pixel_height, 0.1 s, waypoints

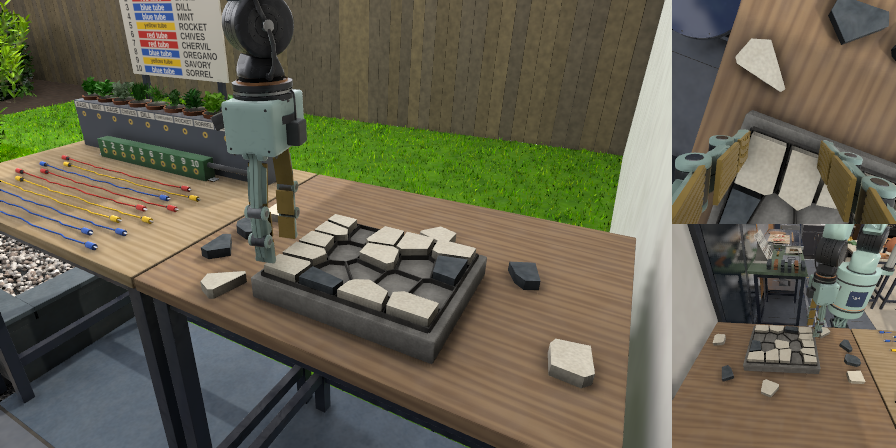R -109 376 710, 1 100 -1, 32 0 95, 79. Camera 472, -1 44 90, 100 2 0

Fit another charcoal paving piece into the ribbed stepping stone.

R254230088500481501500
